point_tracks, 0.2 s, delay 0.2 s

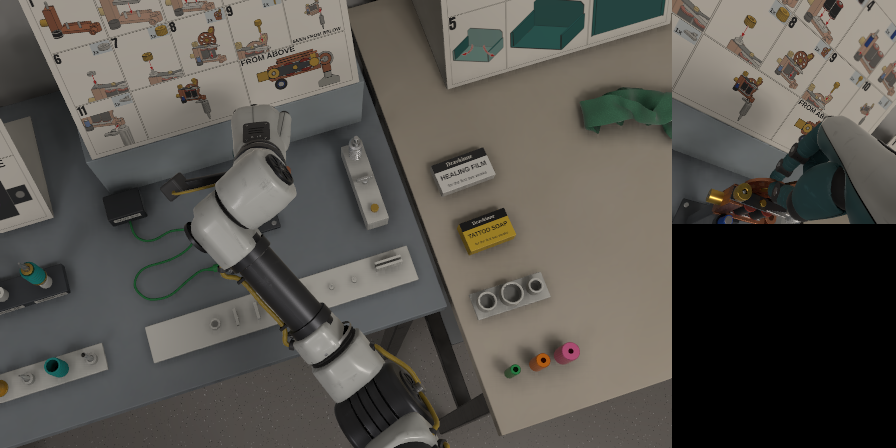R -113 -102 1179, 2 21 98, -11 -97 21, 0, tips 16 40 124, 20 52 126, 6 45 63, -10 43 56, -22 42 51. Base. Camera 1327, 0 -29 -96
0: (244.2, 123.0, 1.062)
1: (255.3, 157.4, 1.177)
2: (254.0, 143.8, 1.181)
3: (0.016, 0.040, 0.124)
4: (0.020, 0.052, 0.126)
5: (0.006, 0.045, 0.063)
6: (-0.010, 0.043, 0.056)
7: (-0.022, 0.042, 0.051)
base: (0.000, 0.000, 0.000)

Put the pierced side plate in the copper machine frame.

0: (243.4, 127.2, 1.062)
1: (255.9, 158.9, 1.178)
2: (255.6, 145.2, 1.181)
3: (0.020, 0.055, 0.119)
4: (0.019, 0.037, 0.120)
7: (-0.022, 0.042, 0.050)
